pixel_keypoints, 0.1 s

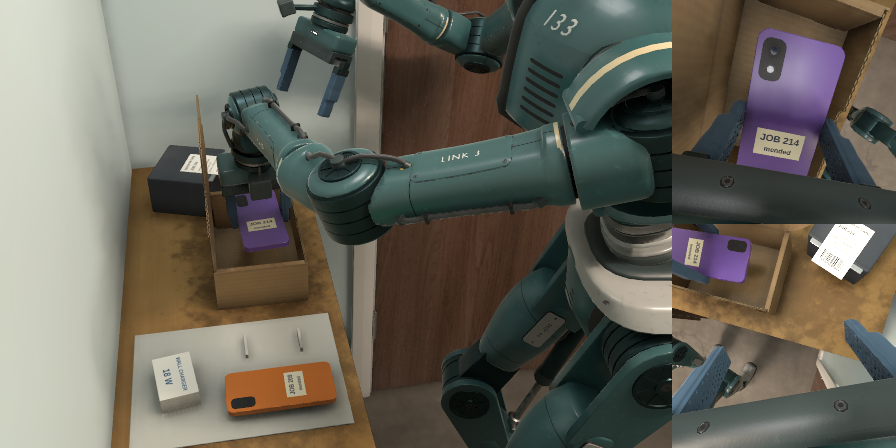R -54 -216 1306, -34 88 32, -61 -47 64, 110. L -121 -13 1221, -3 69 72, 97 -15 18, 69. Base. Camera 1571, 0 -81 -59

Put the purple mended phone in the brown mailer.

R491207500 L417396505446477503397485507 B500500500
